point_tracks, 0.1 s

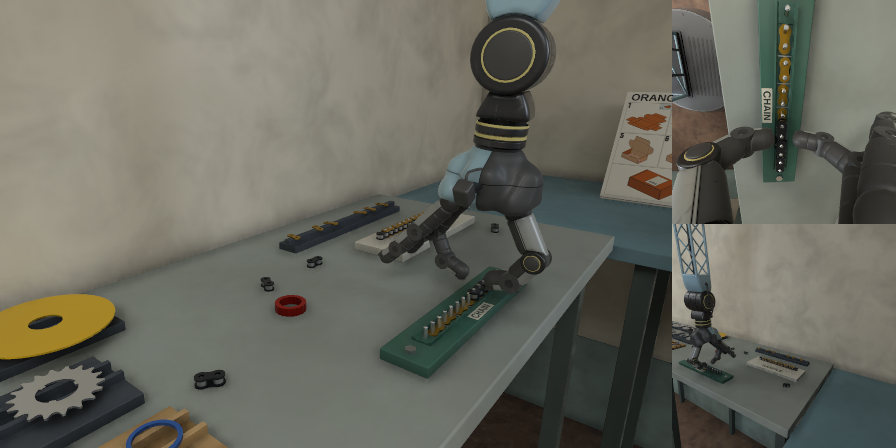R 182 73 637, -6 94 34, -77 -26 58, 21, tips 0 -24 158, 30 119 162, 0 21 160, -30 116 164. Camera 1159, 0 -95 -30
0: (489.6, 190.7, 0.596)
1: (489.6, 284.3, 0.625)
2: (459.9, 273.9, 0.649)
3: (0.000, -0.024, 0.158)
4: (0.030, 0.119, 0.162)
5: (0.000, 0.021, 0.160)
6: (-0.030, 0.116, 0.164)

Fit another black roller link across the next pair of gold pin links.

0: (468.4, 181.8, 0.575)
1: (469.4, 279.2, 0.603)
2: (439.9, 267.9, 0.630)
4: (0.030, 0.124, 0.158)
6: (-0.030, 0.124, 0.158)
